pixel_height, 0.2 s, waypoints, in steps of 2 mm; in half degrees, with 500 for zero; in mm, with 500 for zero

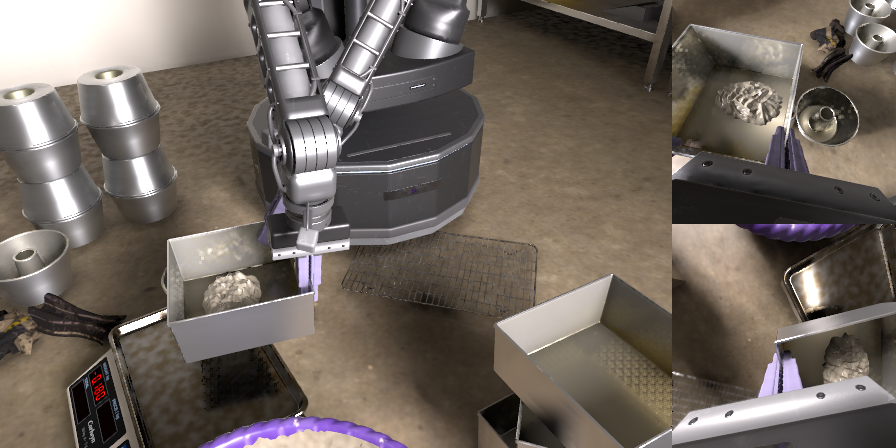R -77 558 633, -9 99 7, -97 -7 -25, 3. L -160 549 781, -53 82 -20, -25 8 97, 3. Camera 784, -3 56 83, 100 6 0

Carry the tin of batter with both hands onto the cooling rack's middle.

R327290112499512500497 L293229117499512499497
